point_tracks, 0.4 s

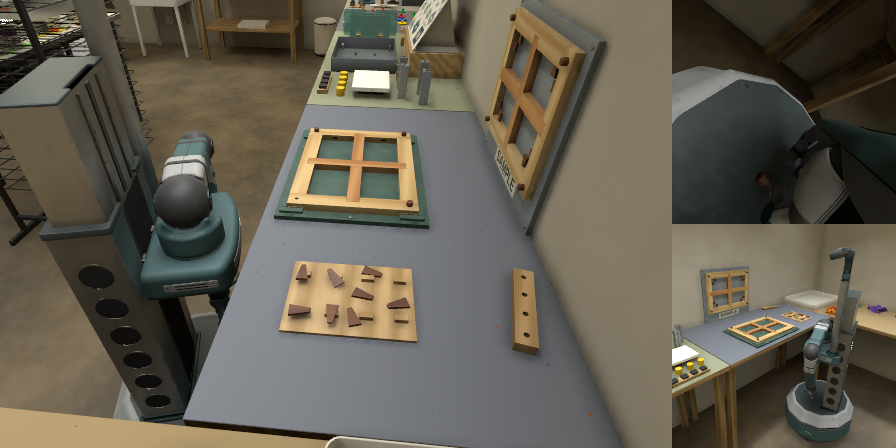R -348 359 1285, -24 85 48, 53 52 -66, 16, tips 17 25 107, 17 68 107, 7 44 74. Base. Camera 1366, 1 -79 -62
0: (229.3, 308.3, 1.228)
1: (223.0, 332.7, 1.297)
2: (227.0, 340.7, 1.273)
3: (0.017, 0.025, 0.107)
4: (0.017, 0.068, 0.107)
5: (0.007, 0.044, 0.074)
base: (0.000, 0.000, 0.000)

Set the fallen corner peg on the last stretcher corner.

0: (229.8, 310.3, 1.234)
1: (223.4, 334.4, 1.303)
2: (227.4, 342.5, 1.279)
4: (0.017, 0.068, 0.108)
